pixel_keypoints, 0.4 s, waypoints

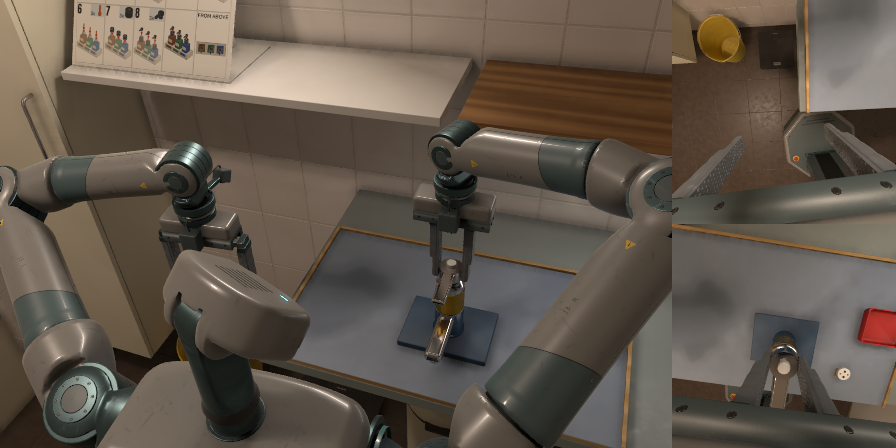R 208 82 1138, 8 78 62, 92 18 -34, 41. L -217 115 1156, 8 78 62, 95 12 -28, 128. Camera 965, -8 -78 -62

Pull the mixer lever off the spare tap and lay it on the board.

R586474502572548500599557503 L367518499417602499345585499
